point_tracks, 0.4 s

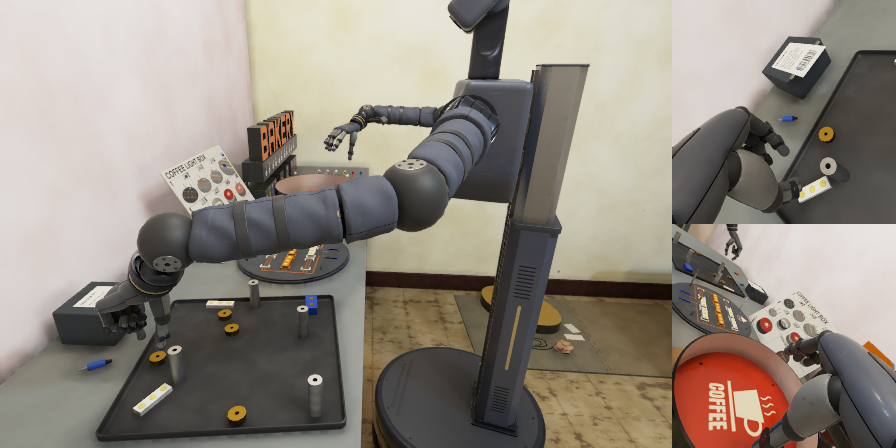R 22 -271 1474, -28 96 2, -57 -15 -81, 96, tips 15 -12 123, 21 106 124, 4 106 125, -13 107 122, -28 104 102. L -291 176 603, -2 92 39, 89 19 -42, 16, tips 15 -25 124, 16 -69 125, 6 -44 74, -10 -40 66, -22 -39 59. Base. Camera 504, 0 -93 -37
0: (349.7, 121.7, 1.472)
1: (349.0, 156.4, 1.521)
2: (331.9, 147.3, 1.428)
3: (0.015, -0.012, 0.123)
4: (0.021, 0.106, 0.124)
5: (0.004, 0.106, 0.125)
6: (-0.013, 0.107, 0.122)
7: (-0.028, 0.104, 0.102)
10: (134.6, 268.5, 0.556)
11: (156.5, 339.6, 0.595)
12: (141.0, 332.4, 0.610)
13: (0.015, -0.025, 0.124)
14: (0.016, -0.069, 0.125)
15: (0.006, -0.044, 0.074)
16: (-0.010, -0.040, 0.066)
17: (-0.022, -0.039, 0.059)
base: (0.000, 0.000, 0.000)

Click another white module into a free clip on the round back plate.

0: (349.6, 121.7, 1.472)
1: (348.9, 156.4, 1.521)
2: (331.8, 147.4, 1.428)
10: (131.0, 305.7, 0.556)
11: (153.3, 374.8, 0.594)
12: (138.0, 366.5, 0.610)
13: (0.015, -0.026, 0.125)
14: (0.016, -0.068, 0.125)
17: (-0.021, -0.039, 0.059)
